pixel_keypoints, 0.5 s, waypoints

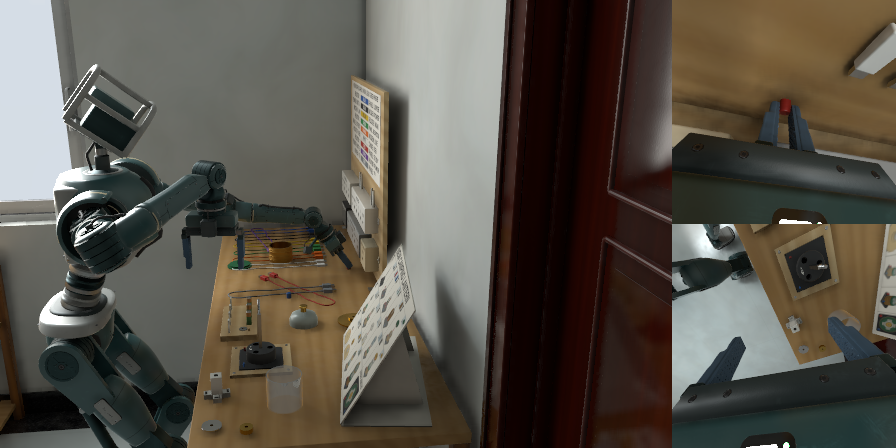R -279 90 1539, 1 96 29, 100 1 -5, 110. L 41 136 2295, 56 76 32, -15 -29 95, 14. Base. Camera 805, -1 -96 -29

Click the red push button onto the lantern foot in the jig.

L477523432489573427488577430 B500500500
